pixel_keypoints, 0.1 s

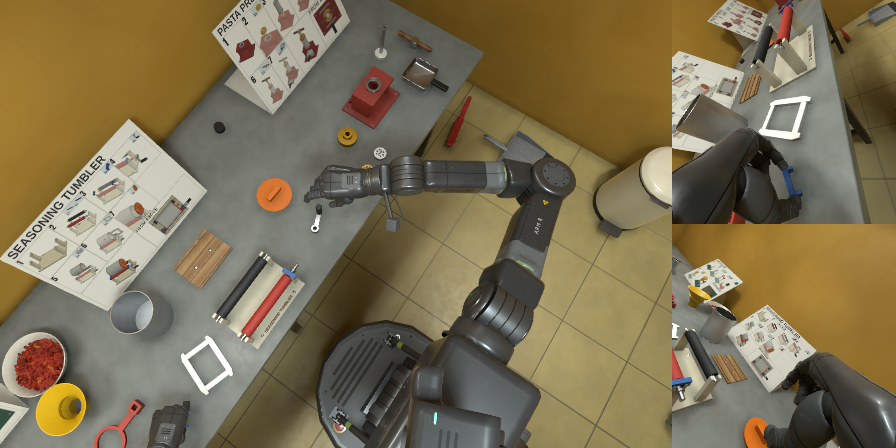R -35 -52 1043, -46 25 86, -89 -15 -43, 31, tips 16 15 124, 15 79 125, 6 43 74, -10 40 66, -21 39 60. L -372 480 1105, -11 28 95, -10 95 -29, 20, tips 15 -22 124, 15 -70 125, 7 -45 63, -10 -43 56, -22 -42 51. Base. Camera 1225, -1 -29 -96

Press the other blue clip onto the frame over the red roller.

R508441500493468499475462501t500500500i500500500m500500499r500500500l500500500 L350802504348798501349782497t500490498i501510498m500500500r500500500l501501500 B500500500
